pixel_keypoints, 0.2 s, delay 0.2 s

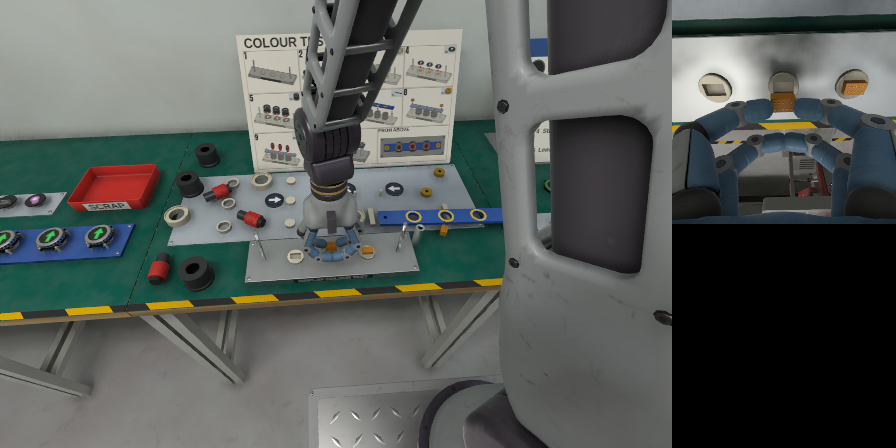R -8 57 591, 2 74 67, 100 -7 4, 16, tips 18 -16 131, 18 16 130, -18 6 131, -18 -6 131. Base. Head -4 51. Camera 546, 0 -63 -78

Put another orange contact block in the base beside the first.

R490485524491551530501549528t500509495i500486493m500486491r500513492 B500500500
